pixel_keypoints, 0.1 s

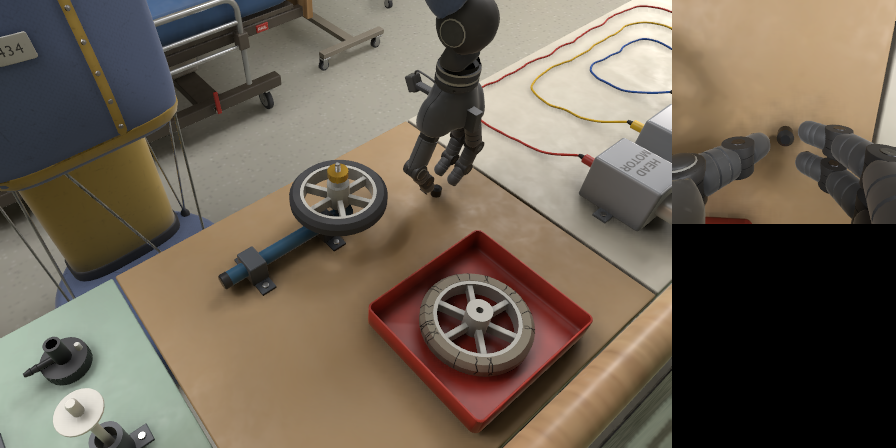R 167 -79 837, 1 66 75, 79 -47 39, 24, tips 0 -24 177, 15 22 178, -15 22 178. Camera 1384, -2 -66 -75

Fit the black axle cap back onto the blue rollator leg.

R610350515589446512610427514t500500500i500500500m500500500
